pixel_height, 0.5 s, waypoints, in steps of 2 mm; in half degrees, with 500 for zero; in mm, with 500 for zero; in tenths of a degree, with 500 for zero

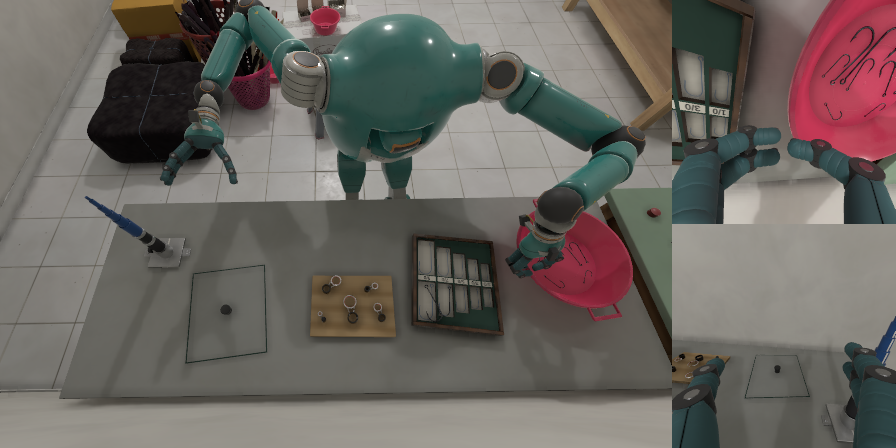R -323 581 404, 4 14 -99, -99 -12 -6, 126, tips 0 -75 146, 12 74 147, -12 74 147. L 483 738 225, 21 94 -28, 97 -17 16, 6, tips 0 12 129, 12 -11 130, -12 -11 130. Base. Camera 1567, -1 90 44, 100 1 0

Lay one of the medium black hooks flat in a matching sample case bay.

R200177493500500500500i500500500m500500500 L581255388528470531499t500500500i500500500m500500500
